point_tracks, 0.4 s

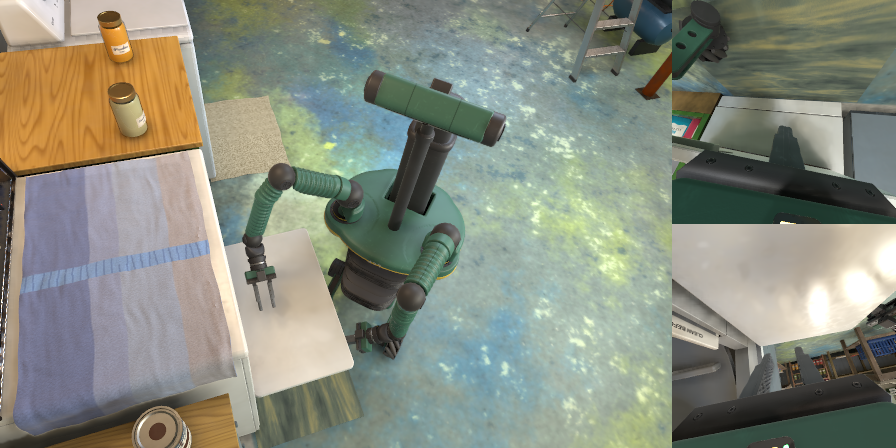R -262 311 1760, 21 98 -1, 94 -20 26, 38. L 7 480 1882, -87 27 41, -2 81 -58, 0. Base. Camera 2112, 10 -58 -81
0: (259.3, 274.0, 1.761)
1: (258.5, 306.8, 1.752)
2: (273.5, 303.0, 1.767)
10: (363.2, 336.2, 1.832)
11: (336.8, 343.7, 1.876)
12: (336.9, 339.0, 1.888)
base: (0.000, 0.000, 0.000)

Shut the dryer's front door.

0: (259.8, 266.8, 1.760)
1: (254.0, 300.8, 1.746)
2: (278.8, 294.6, 1.771)
10: (363.3, 336.3, 1.832)
11: (336.8, 343.8, 1.876)
12: (336.9, 338.9, 1.888)
